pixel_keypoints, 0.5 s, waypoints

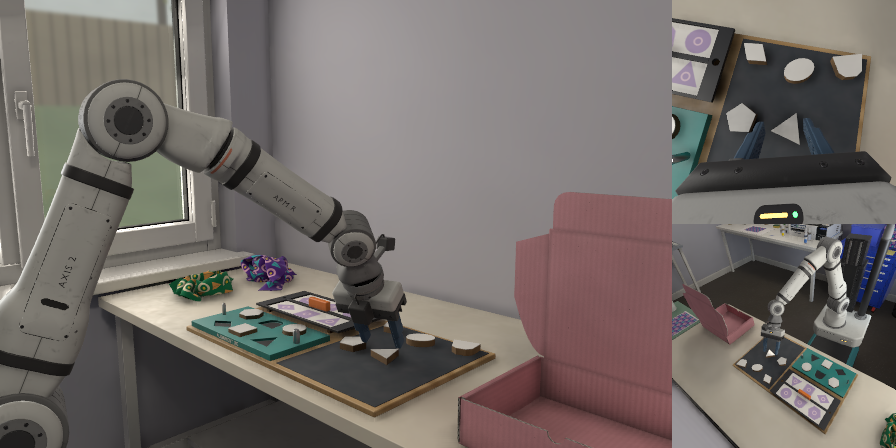R 80 199 1057, 26 79 56, 87 6 -50, 55. Camera 417, -1 -99 -16

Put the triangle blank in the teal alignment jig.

R528608503526677503563686503
